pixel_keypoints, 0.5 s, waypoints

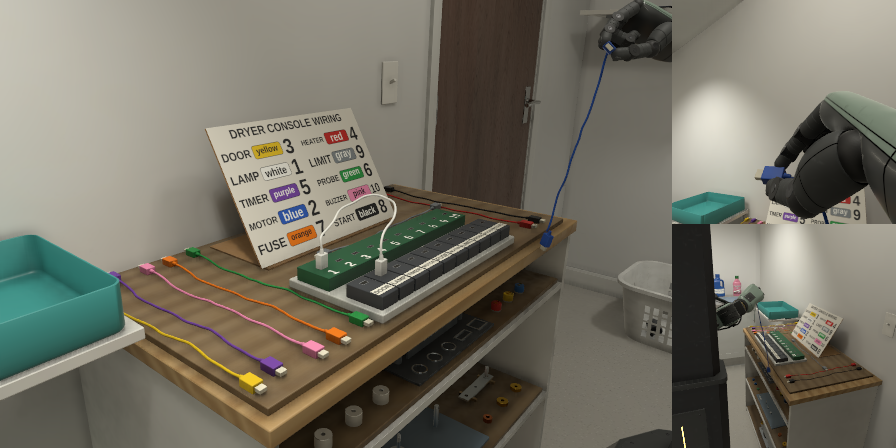R 470 -302 933, -80 51 -33, -58 -79 18, 4, tips 21 40 148, 22 72 150, 8 55 74, -14 52 66. Base. Camera 1267, 0 -95 -32

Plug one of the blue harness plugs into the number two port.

R816200489775257500768245497t502514496i501486496m500500500r500499501 B500500500
